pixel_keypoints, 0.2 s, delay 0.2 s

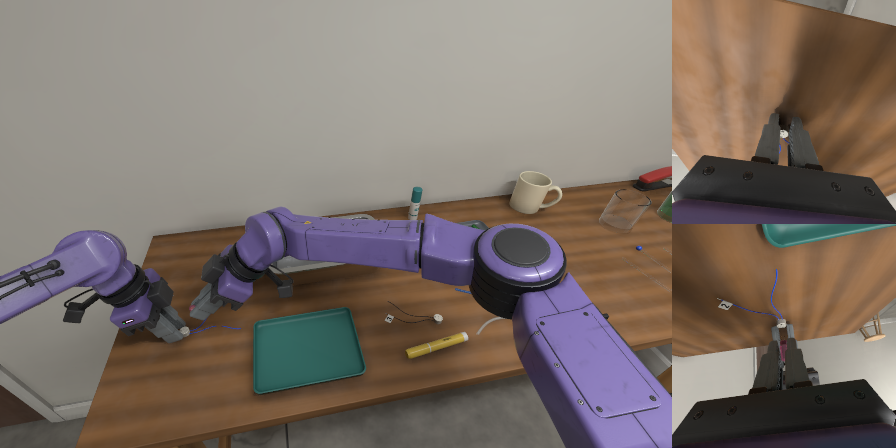R -241 150 588, -69 64 35, 21 63 -75, 11. L -304 198 615, 26 72 65, -18 -62 76, 16. Base. Head -11 39. Camera 557, 0 -78 -63

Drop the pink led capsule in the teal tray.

R413560458383616478387634491 L297600500340646497336667504 B500500500
